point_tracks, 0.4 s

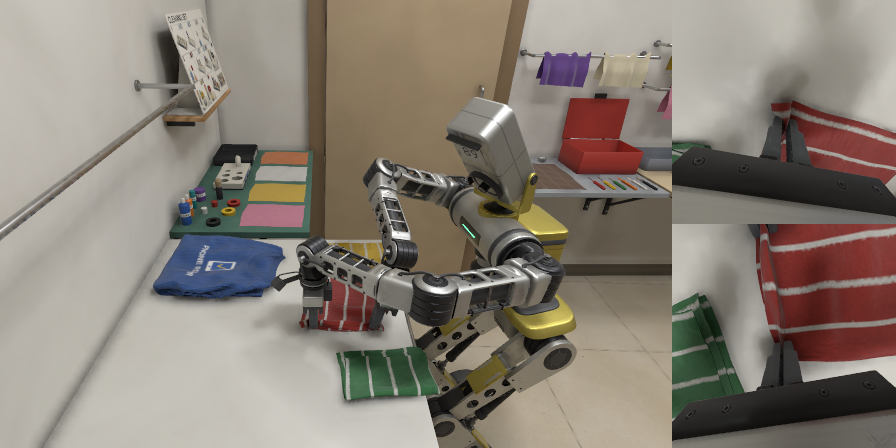R 95 246 1078, -26 85 45, -4 -47 88, 2. L -56 244 1081, -2 87 50, -3 -50 87, 8. Base. Camera 1526, 2 -88 -48
0: (388.5, 283.6, 1.024)
1: (373.7, 324.7, 1.068)
2: (372.7, 318.7, 1.088)
10: (312.4, 282.0, 1.021)
11: (312.6, 316.6, 1.093)
12: (312.4, 324.3, 1.069)
base: (0.000, 0.000, 0.000)

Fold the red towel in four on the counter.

0: (388.3, 280.4, 1.023)
1: (373.6, 321.3, 1.068)
2: (372.7, 315.9, 1.086)
10: (312.2, 278.8, 1.021)
11: (312.6, 313.6, 1.093)
12: (312.4, 321.1, 1.069)
